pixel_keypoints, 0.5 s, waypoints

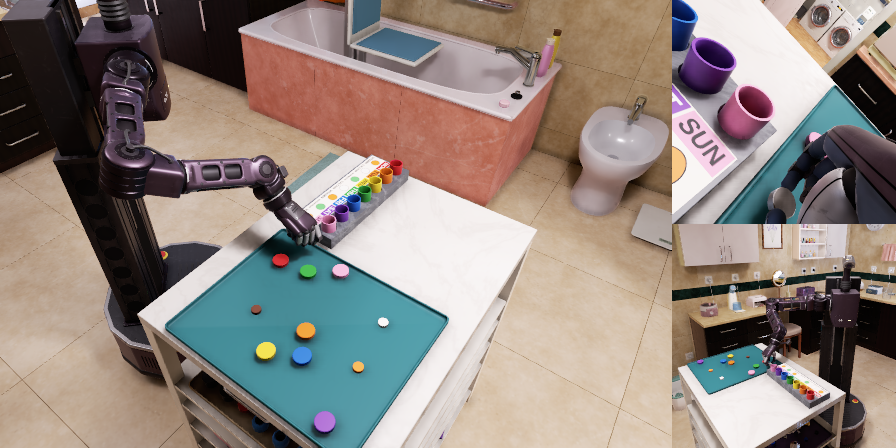R -75 43 1135, -1 74 67, 89 31 -34, 9, tips 15 24 90, 15 53 92, 5 37 57, -8 34 51, -18 33 46. Base. Camera 823, 1 -74 -67

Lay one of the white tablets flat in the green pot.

R494411513490472511498476514t500502499i501497499m500500499r500501499l500501500
